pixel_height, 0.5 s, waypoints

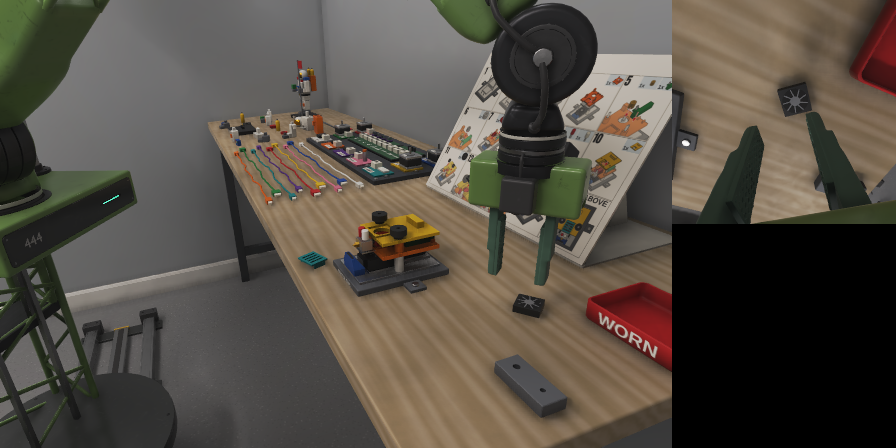R 193 270 461, -1 100 0, 82 1 -57, 40. Base. Camera 317, -3 38 92, 100 7 0

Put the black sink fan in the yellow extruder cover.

R526306011500498499500 B500500500
